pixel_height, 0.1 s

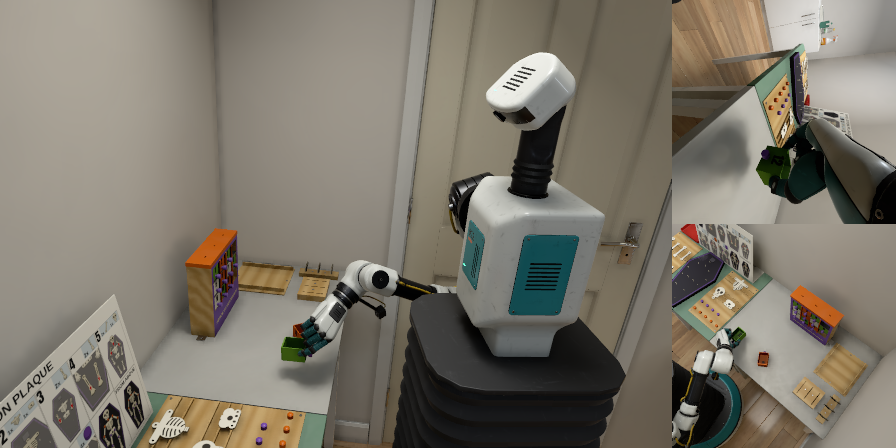R -38 738 982, -69 72 8, -10 1 -99, 24, tips 15 20 124, 15 73 125, 6 44 67, -10 40 59, -21 39 54. Base. Camera 831, 2 39 92, 100 -5 0

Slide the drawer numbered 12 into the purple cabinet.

R297334098503486495485t501516497i502485497m500500497r500501499l500501499 B500500500
